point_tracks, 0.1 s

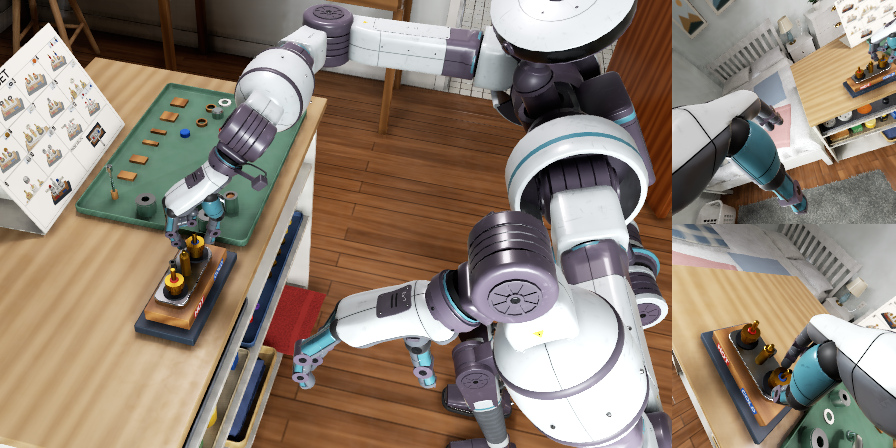R -278 29 1371, -6 72 69, -95 17 -26, 19, tips 21 30 154, 23 85 155, 9 55 87. L 39 176 837, -7 72 69, 100 9 0, 119, tips 21 14 152, 30 -130 154, 6 -130 154. Camera 1927, 6 -73 -68
0: (188.8, 191.6, 1.289)
1: (203.7, 235.9, 1.377)
2: (183.6, 239.4, 1.366)
3: (0.021, 0.030, 0.154)
4: (0.023, 0.085, 0.155)
5: (0.009, 0.055, 0.087)
10: (378.4, 305.5, 0.754)
11: (424.8, 375.0, 0.837)
12: (309.5, 364.6, 0.836)
13: (0.021, 0.014, 0.152)
14: (0.030, -0.130, 0.154)
15: (0.006, -0.130, 0.154)

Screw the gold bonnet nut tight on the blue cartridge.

0: (188.8, 191.8, 1.289)
1: (203.3, 236.1, 1.377)
2: (184.0, 239.5, 1.367)
3: (0.007, 0.033, 0.154)
4: (0.037, 0.083, 0.155)
10: (378.4, 305.5, 0.754)
11: (424.8, 375.1, 0.837)
12: (309.5, 364.5, 0.837)
